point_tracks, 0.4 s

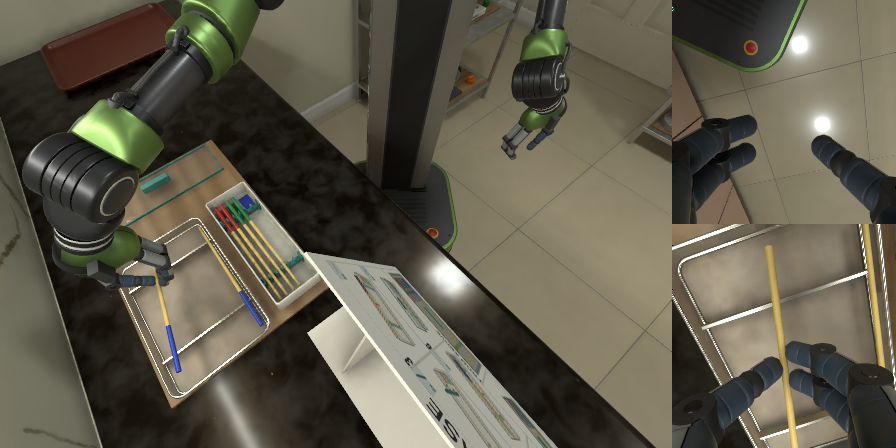R -299 87 537, 14 47 87, 89 -45 10, 2, tips 0 -9 145, 12 9 147, -12 10 147. L 480 -196 847, 7 50 86, 95 -30 10, 40, tips 0 29 146, 12 -28 147, -12 -28 147. Base. Camera 773, -6 -50 -86
0: (96.3, 246.8, 0.432)
1: (146.8, 279.3, 0.536)
2: (159.3, 273.1, 0.538)
3: (0.000, -0.009, 0.145)
4: (0.012, 0.009, 0.147)
5: (-0.012, 0.010, 0.147)
10: (542.6, 110.4, 0.743)
11: (530.8, 144.1, 0.850)
12: (510.1, 150.6, 0.844)
13: (0.000, 0.029, 0.146)
14: (0.012, -0.028, 0.147)
15: (-0.012, -0.028, 0.147)
base: (0.000, 0.000, 0.000)

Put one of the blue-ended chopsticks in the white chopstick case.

0: (135.0, 226.0, 0.438)
1: (181.0, 261.2, 0.542)
2: (190.2, 264.6, 0.535)
3: (0.000, -0.004, 0.143)
4: (0.012, 0.004, 0.145)
5: (-0.012, 0.005, 0.144)
10: (542.7, 110.4, 0.743)
11: (530.8, 144.2, 0.850)
12: (510.2, 150.7, 0.844)
13: (0.000, 0.029, 0.145)
14: (0.012, -0.027, 0.147)
15: (-0.012, -0.027, 0.147)
